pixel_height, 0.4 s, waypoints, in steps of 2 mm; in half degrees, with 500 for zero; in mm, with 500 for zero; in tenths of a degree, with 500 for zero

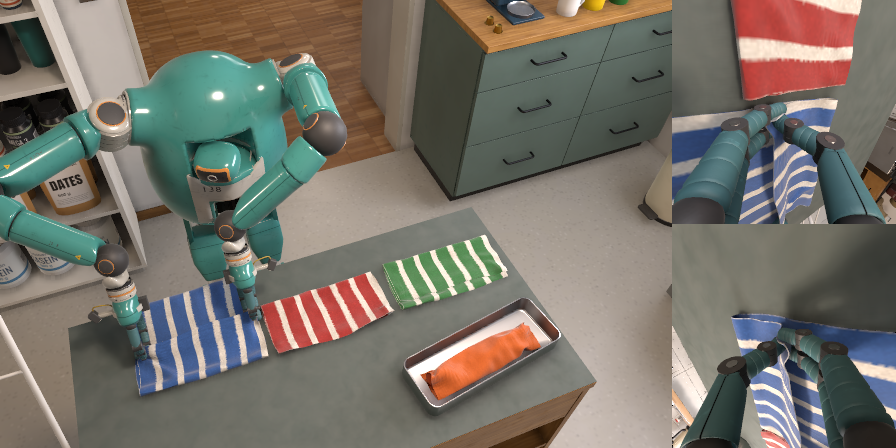R -449 1214 668, 16 87 -46, -28 49 83, 0, tips 0 -5 145, 12 1 145, -12 5 147. L -205 1213 763, 16 88 -45, 28 -48 -83, 0, tips 0 -4 142, 12 -5 149, -12 -7 148. Base. Camera 2101, -1 76 66, 100 1 0

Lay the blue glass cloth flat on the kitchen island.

R141348443507500502520t500485500i500518501m500513498 L251313444506500503522t500527505i500487498m500488499 B500500500
